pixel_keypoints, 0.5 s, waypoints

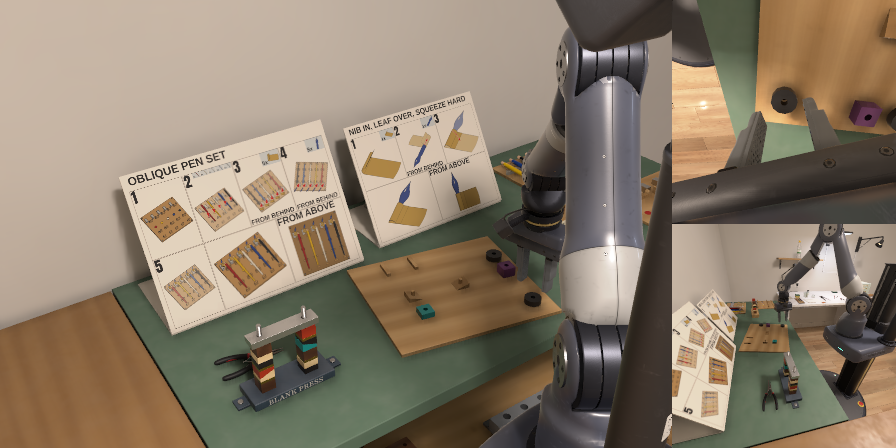R 361 100 1358, 5 85 52, -69 -35 63, 41. Base. Camera 876, -4 -85 -52

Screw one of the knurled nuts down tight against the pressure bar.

R700526518 B500500500
